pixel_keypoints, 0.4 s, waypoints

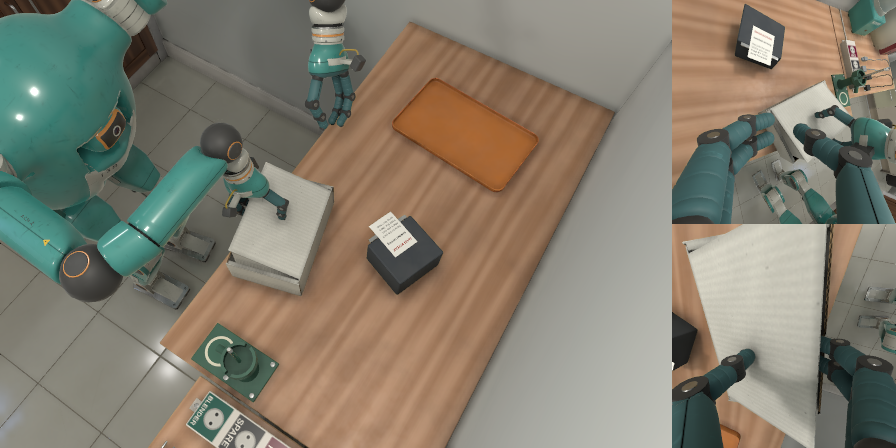R -151 -26 1116, 20 48 85, -93 -17 32, 60, tips 0 -40 145, 12 37 147, -12 37 147. L -12 -207 1052, 2 89 45, -68 34 -65, 20, tips 0 19 146, 12 -18 147, -12 -18 147. Base. Camera 1904, -1 -43 -90

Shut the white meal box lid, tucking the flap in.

R411436504444487506412477502t500500501i500499500m500499500 L493251500488346502499341499t500500500i500500500m500500500 B500500500
